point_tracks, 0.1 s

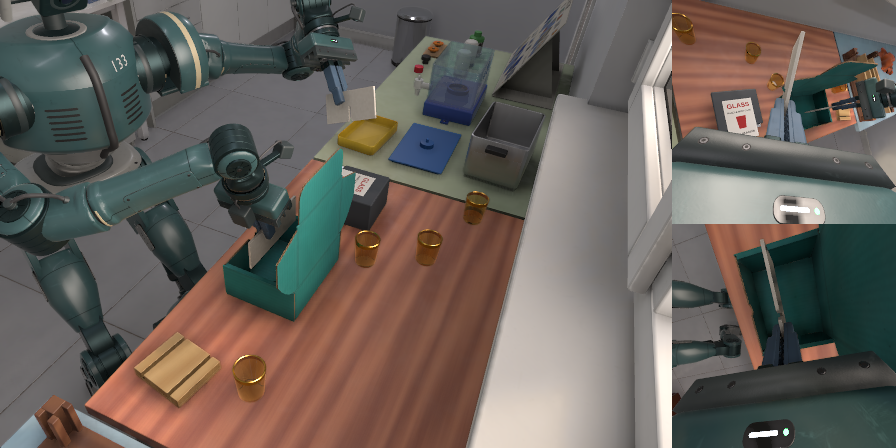R -122 11 900, 10 54 84, 90 31 -31, 3. L 10 -245 1008, 27 96 -9, -70 14 -70, 3. Base. Camera 733, 5 -77 -63
0: (248.3, 188.1, 0.800)
1: (259.4, 227.0, 0.904)
2: (270.7, 231.2, 0.897)
10: (323.3, 39.8, 1.019)
11: (336.0, 96.8, 1.000)
12: (344.2, 97.2, 1.016)
base: (0.000, 0.000, 0.000)

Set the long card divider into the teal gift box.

0: (255.2, 184.0, 0.811)
1: (266.0, 223.0, 0.914)
2: (275.8, 226.4, 0.908)
10: (323.3, 39.8, 1.018)
11: (336.5, 96.9, 1.001)
12: (343.6, 97.2, 1.015)
